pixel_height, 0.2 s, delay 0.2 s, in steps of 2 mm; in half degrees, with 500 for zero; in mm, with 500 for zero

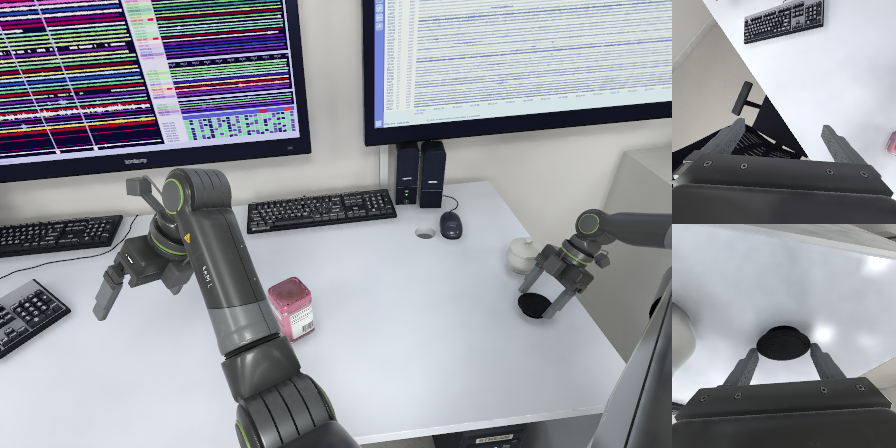R 417 766 718, -49 86 -16, 31 0 -95, 74. L -311 460 467, -59 81 -2, 51 39 76, 110. Camera 1546, -3 59 81, 100 5 0

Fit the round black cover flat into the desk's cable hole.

R536299391500500500490 L140295544
